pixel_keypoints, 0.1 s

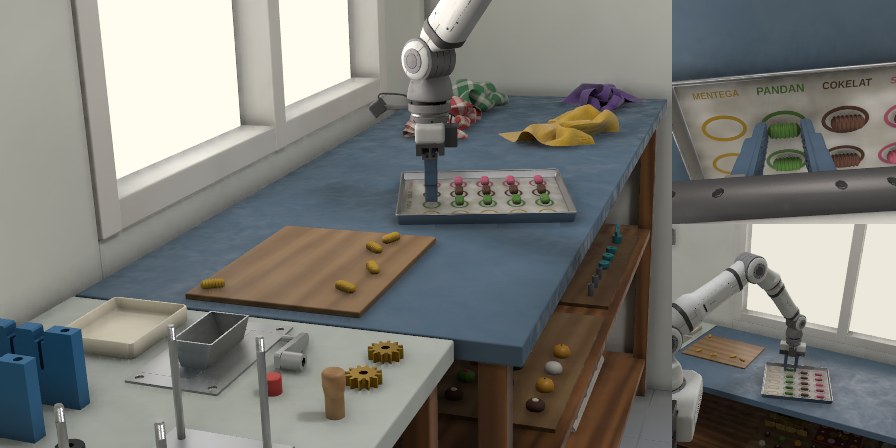R 161 -55 1773, 4 96 28, 9 -28 95, 32. Base. Camera 490, -5 -96 -29

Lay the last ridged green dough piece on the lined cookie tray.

R592351501593460502594450499
